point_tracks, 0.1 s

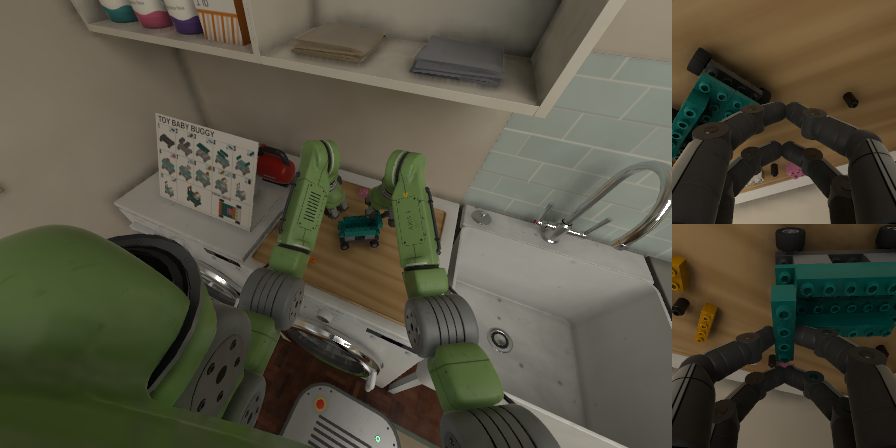R 130 -42 769, -7 29 95, -99 7 -10, 9, tips 18 -12 146, 18 13 147, -18 5 144, -18 -5 145. L -11 -44 778, 10 40 91, -70 -62 35, 0, tips 18 8 146, 18 -5 146, -18 -8 146, -18 5 146. Base. Camera 684, 1 -63 -77
0: (387.5, 194.0, 0.655)
1: (381.3, 209.1, 0.771)
2: (372.3, 209.7, 0.768)
3: (0.018, -0.012, 0.146)
4: (0.018, 0.013, 0.147)
5: (-0.018, 0.005, 0.144)
6: (-0.018, -0.005, 0.145)
10: (326.7, 189.0, 0.669)
11: (329.4, 207.2, 0.782)
12: (333.8, 211.0, 0.775)
13: (0.018, 0.008, 0.146)
14: (0.018, -0.005, 0.146)
15: (-0.018, -0.008, 0.146)
16: (-0.018, 0.005, 0.146)
base: (0.000, 0.000, 0.000)

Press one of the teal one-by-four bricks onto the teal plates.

0: (387.6, 194.0, 0.655)
1: (380.1, 209.2, 0.770)
2: (373.8, 209.6, 0.769)
3: (0.018, 0.017, 0.129)
4: (0.018, -0.028, 0.119)
5: (-0.018, -0.031, 0.118)
6: (-0.018, 0.031, 0.118)
10: (329.0, 189.4, 0.665)
11: (333.3, 205.5, 0.779)
12: (335.6, 210.8, 0.772)
13: (0.018, 0.005, 0.144)
14: (0.018, -0.002, 0.144)
15: (-0.018, -0.004, 0.144)
16: (-0.018, 0.001, 0.144)
